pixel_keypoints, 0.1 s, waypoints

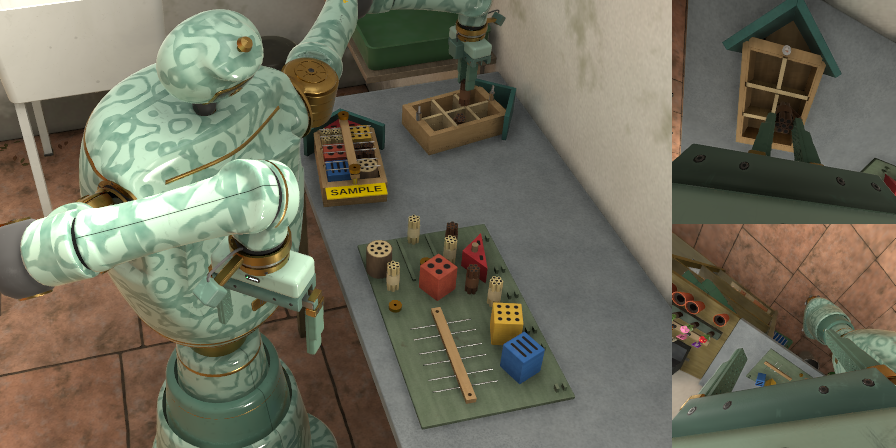R -82 125 1069, 1 74 67, -91 -27 31, 110. L 302 -331 2036, 2 74 67, 40 61 -68, 24. Base. Camera 1262, -2 -74 -67

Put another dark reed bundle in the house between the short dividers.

R425546500 L633223501632297502624285500 B500500500
